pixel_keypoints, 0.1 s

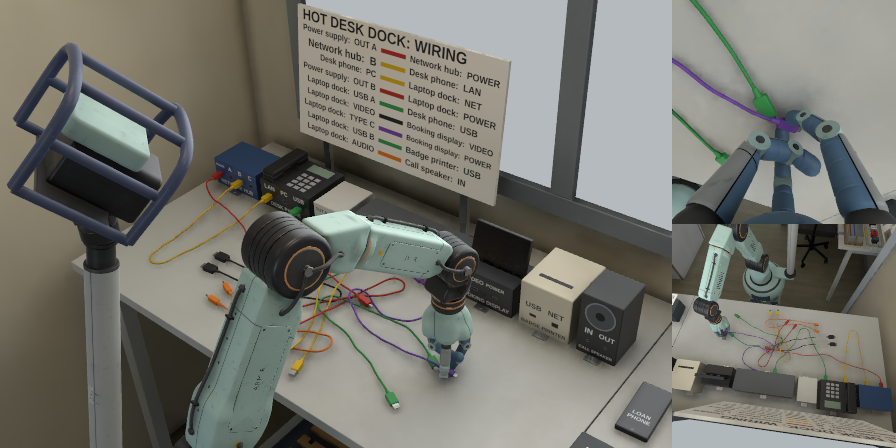R 203 264 1610, 4 82 57, 80 32 -51, 19, tips 0 28 102, 11 4 149, -12 4 149. Base. Camera 1179, -7 -81 -58

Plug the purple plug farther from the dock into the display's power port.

R609638501601706498612715503t500500499i481496491m521498489 B500500500
